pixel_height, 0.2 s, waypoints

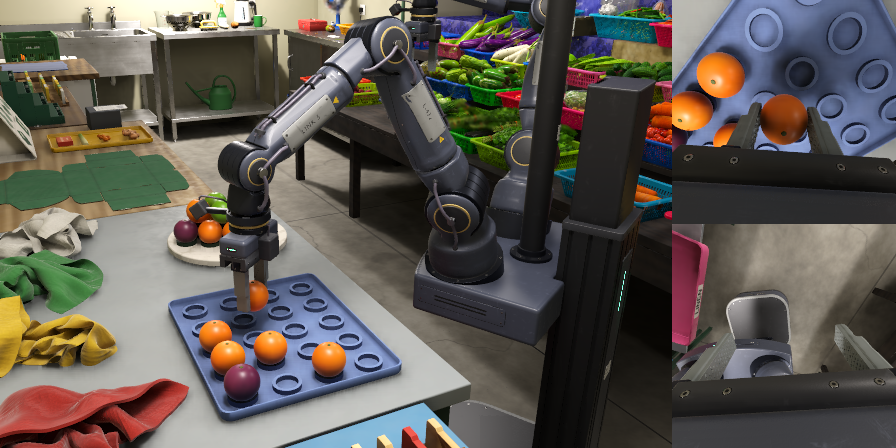R 220 256 1728, 0 100 0, 58 0 81, 110. L -136 514 968, 0 100 0, 38 0 92, 48. Base. Camera 586, 0 37 93, 100 0 0

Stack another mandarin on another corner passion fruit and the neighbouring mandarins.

R420068330500500500500 L248273089501515500497 B500500500
